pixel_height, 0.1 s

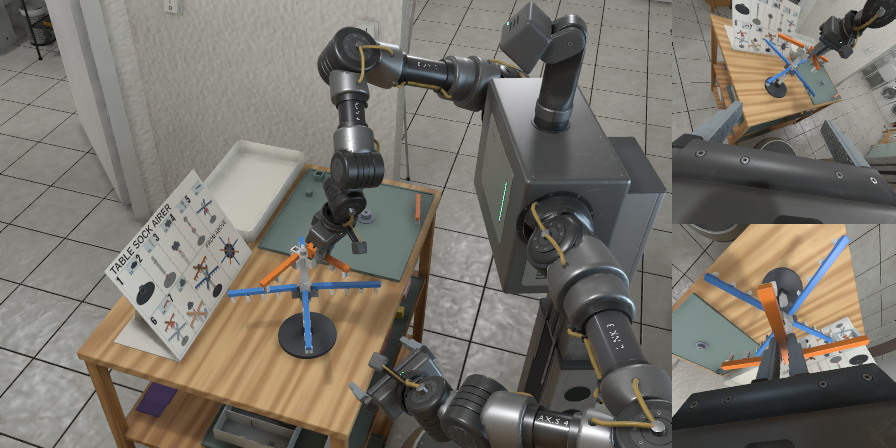R -38 1048 1129, -23 95 20, -64 0 -77, 12. L 71 978 765, -34 52 78, 76 -33 55, 110. Base. Camera 1368, -1 65 76, 100 1 0

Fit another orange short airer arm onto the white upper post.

R322256314500500500488 L380365389 B500500500
